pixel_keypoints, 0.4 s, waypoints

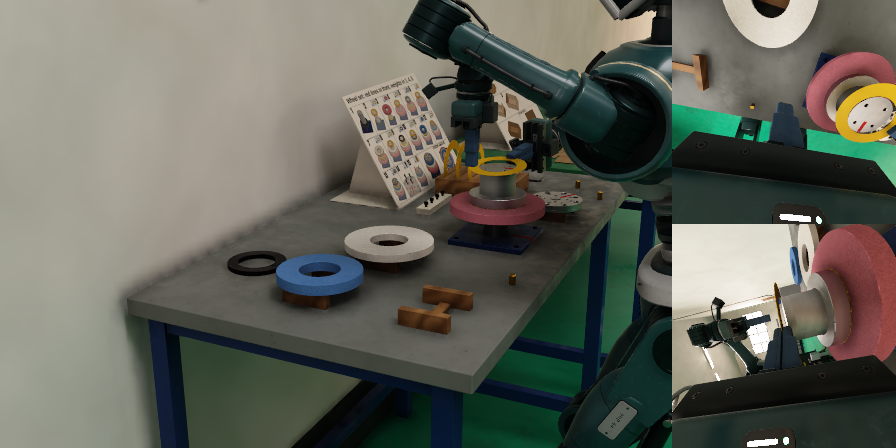R 380 -142 1846, -69 34 -64, 10 92 38, 0. L 262 -124 1660, 3 95 31, 48 -29 83, 0. Base. Camera 620, -3 -95 -31

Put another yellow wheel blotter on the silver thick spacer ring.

R706382502676398502676408501 L635311500 B500500500
